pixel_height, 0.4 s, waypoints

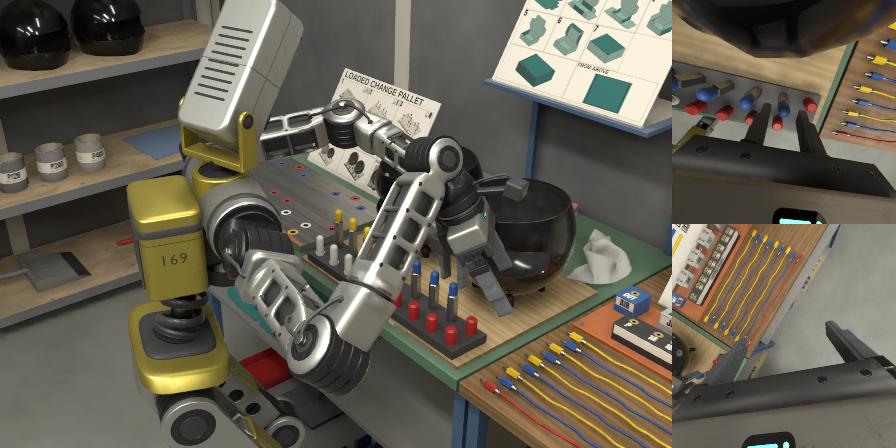R 224 588 931, 49 87 -9, -19 0 -98, 110. L 222 822 1325, 9 99 6, 60 0 -80, 36. Base. Camera 954, -1 47 88, 100 2 0

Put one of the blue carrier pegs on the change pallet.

R502282365 L451301071 B500500500
